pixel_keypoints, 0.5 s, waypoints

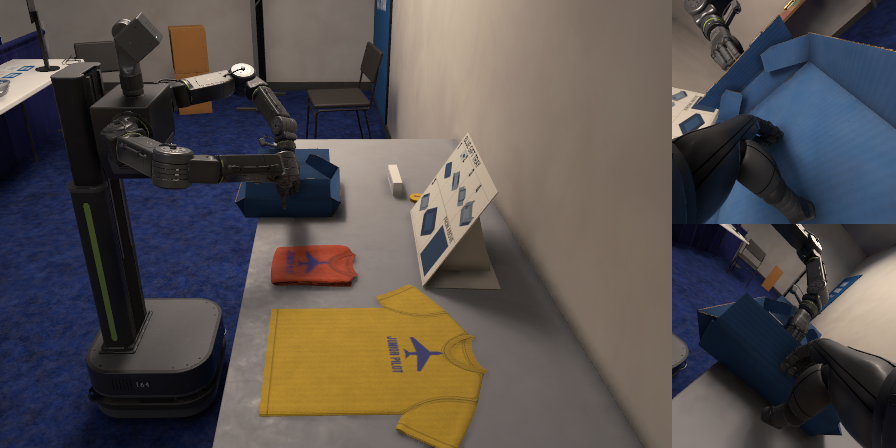R -151 -75 1718, -1 77 64, -3 -64 77, 50, tips 13 8 105, 18 70 105, 4 71 105, -11 71 102, -23 71 93. L -168 -127 1962, 1 90 44, -20 -43 88, 81, tips 13 9 102, 18 -89 104, 3 -90 105, -10 -90 102, -23 -88 86. Base. Camera 808, 1 -89 -46

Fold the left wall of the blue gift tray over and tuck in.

R445428468448479486447472463t501526493i500483497m500487498r500492500l500494498 L449397502448439501451455506t501497501i500500500m499505502r500501500l500500500 B500500500
